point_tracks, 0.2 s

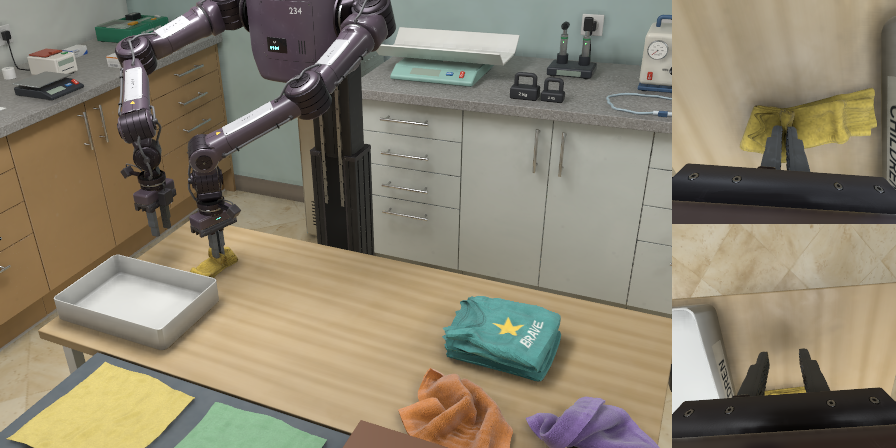R -458 9 1913, 5 88 47, 44 -45 78, 36. L -305 72 1891, 5 88 47, -71 37 -60, 6. Base. Camera 985, -5 -88 -47
0: (152.4, 185.2, 1.856)
1: (153.3, 231.5, 1.891)
2: (166.7, 221.8, 1.935)
10: (210.9, 209.8, 1.834)
11: (213.2, 252.9, 1.883)
12: (221.1, 249.1, 1.898)
base: (0.000, 0.000, 0.000)

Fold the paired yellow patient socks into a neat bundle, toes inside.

0: (152.3, 185.2, 1.856)
1: (153.3, 231.5, 1.891)
2: (166.7, 221.9, 1.935)
10: (210.8, 210.4, 1.835)
11: (213.2, 253.5, 1.884)
12: (220.9, 249.7, 1.899)
